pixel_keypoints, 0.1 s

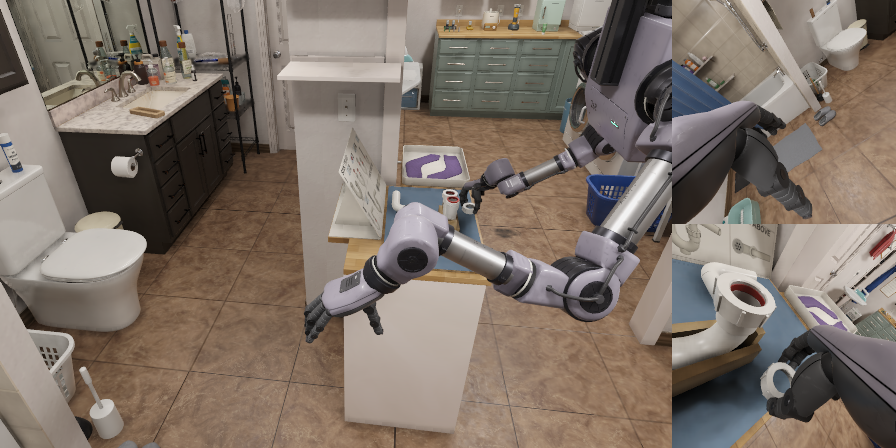R 510 -65 1693, 1 84 54, -37 -50 78, 47, tips 14 15 124, 23 78 125, 5 76 125, -12 41 59, -27 38 53. L 17 184 802, 2 84 54, 99 6 -12, 96, tips 15 12 123, 26 -105 124, 5 -106 125, -16 -106 122, -40 -102 103. Base. Camera 919, -2 -84 -54

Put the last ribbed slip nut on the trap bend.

R636429498636476501627466495t502521496i499488498m500490498r500501499l500501498 L508573500t500500500i500500500m500500500 B500500500
